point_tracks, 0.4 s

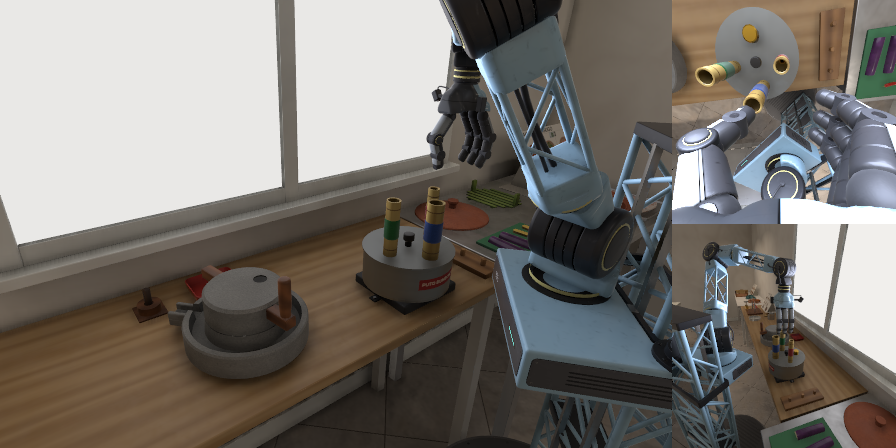R 293 -162 1032, -2 91 42, 90 -17 41, 80, tips 0 -52 176, 30 49 178, 0 51 178, -30 49 178. Camera 657, 2 -91 -42
0: (461.6, 106.7, 0.982)
1: (438.5, 159.2, 1.011)
2: (470.2, 154.8, 1.052)
3: (0.000, -0.052, 0.176)
4: (0.030, 0.049, 0.178)
5: (0.000, 0.051, 0.178)
6: (-0.030, 0.049, 0.178)

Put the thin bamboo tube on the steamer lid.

0: (462.3, 106.3, 0.981)
1: (439.3, 158.9, 1.010)
2: (471.0, 154.5, 1.051)
4: (0.030, 0.051, 0.178)
6: (-0.030, 0.050, 0.178)
